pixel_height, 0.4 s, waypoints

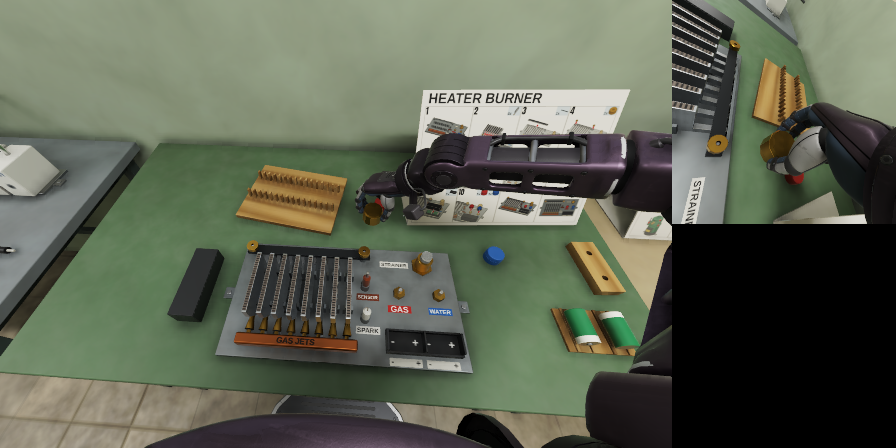R 81 431 348, 1 100 0, -80 0 60, 35, tips 12 19 106, 21 67 106, 3 66 105, -9 34 56, -18 33 50. Base. Camera 532, 0 81 59, 100 0 0

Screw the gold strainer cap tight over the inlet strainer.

R409231103499440500485t500512497i499494500m500494498r500501500l500500500 B500500500
